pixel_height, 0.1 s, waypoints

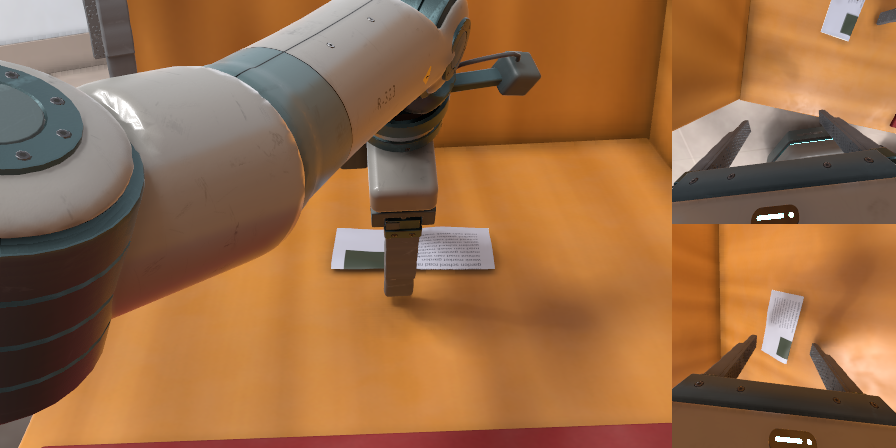R 32 388 689, 0 85 52, 0 52 -85, 100. L -230 273 833, 0 100 0, 36 0 -93, 128. Camera 439, -2 48 87, 100 5 0

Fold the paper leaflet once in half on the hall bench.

R393188091489500500514 L114064166500500500500
